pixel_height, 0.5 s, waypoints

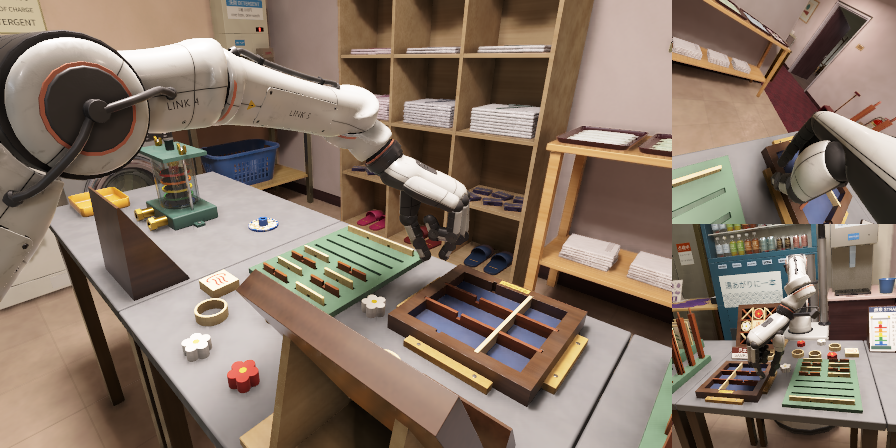R 175 342 649, 9 100 -2, 99 -9 -12, 1, tips 21 50 176, 22 84 178, 9 61 105, -14 57 93, -30 55 85. Base. Camera 416, -1 40 92, 100 2 0

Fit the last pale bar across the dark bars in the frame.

R391224074500431507499t500501500i500500500m500500500r500500500l501500499 B500500500
